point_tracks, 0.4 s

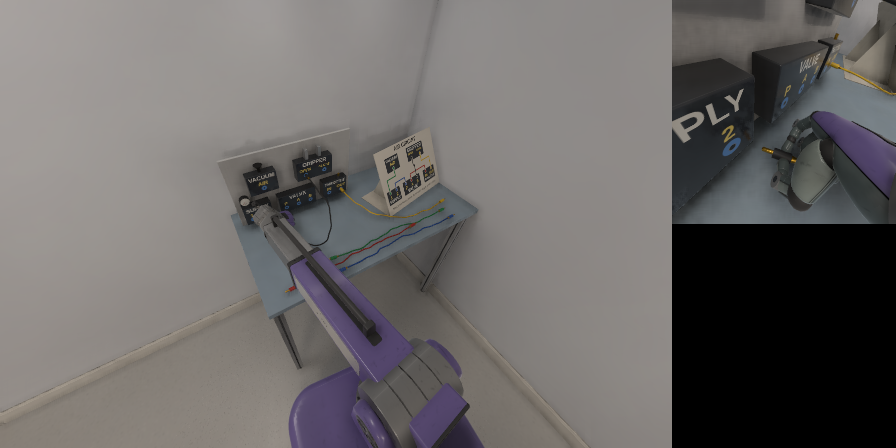R -251 4 1067, -33 46 82, 72 -44 54, 0, tips 18 36 104, 21 58 104, 7 32 72, -8 29 66, -17 31 57. Base. Camera 775, 0 -70 -72
0: (284.3, 210.8, 0.968)
1: (278.3, 224.9, 1.062)
2: (282.0, 222.9, 1.073)
3: (0.018, 0.036, 0.104)
4: (0.021, 0.058, 0.104)
5: (0.007, 0.032, 0.072)
6: (-0.008, 0.029, 0.066)
7: (-0.017, 0.031, 0.057)
base: (0.000, 0.000, 0.000)

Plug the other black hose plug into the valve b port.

0: (297.7, 202.4, 0.954)
1: (292.5, 216.2, 1.054)
2: (296.4, 214.5, 1.063)
3: (0.019, 0.042, 0.100)
4: (0.020, 0.053, 0.101)
5: (0.007, 0.033, 0.069)
6: (-0.008, 0.029, 0.063)
7: (-0.016, 0.031, 0.057)
